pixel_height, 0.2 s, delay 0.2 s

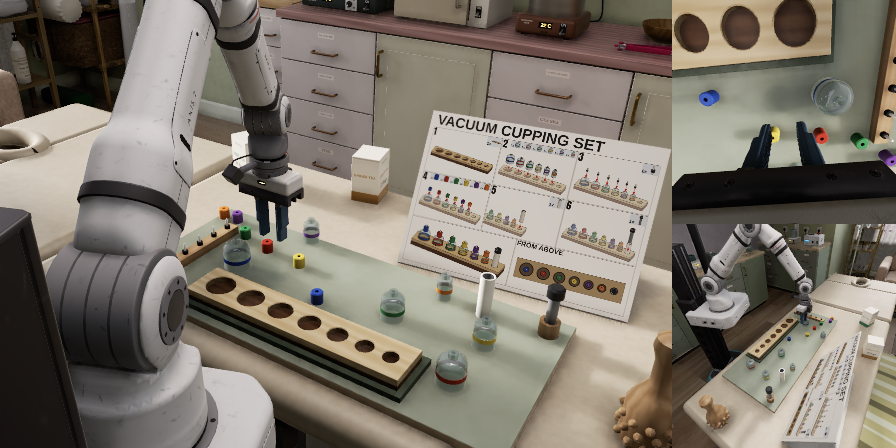R -111 591 1042, 1 100 0, -83 1 55, 29. Base. Camera 698, 0 48 88, 100 -1 0

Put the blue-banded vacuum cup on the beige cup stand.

R262228108
